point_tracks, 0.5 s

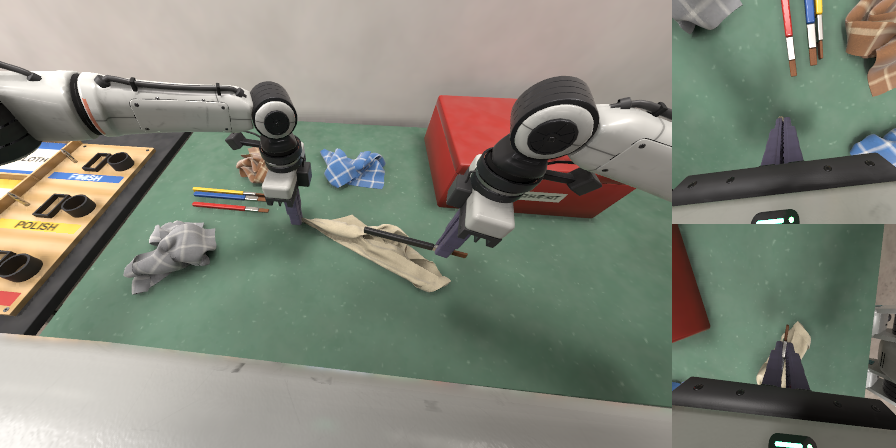R 204 44 446, -3 57 82, -36 76 -54, 7. L -93 -14 553, 0 58 81, 11 -81 58, 2. Base. Head 6 54. Camera 1268, 0 -58 -81
0: (475.9, 206.3, 0.348)
1: (443.7, 240.6, 0.453)
2: (442.2, 252.2, 0.439)
10: (287.2, 179.6, 0.455)
11: (296.5, 213.2, 0.559)
12: (294.5, 220.7, 0.547)
base: (0.000, 0.000, 0.000)
head: (0.101, 0.949)

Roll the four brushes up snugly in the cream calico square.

0: (485.8, 209.0, 0.345)
1: (450.9, 243.2, 0.450)
2: (449.7, 253.8, 0.437)
10: (287.2, 179.6, 0.455)
11: (296.4, 213.6, 0.559)
12: (294.6, 220.3, 0.547)
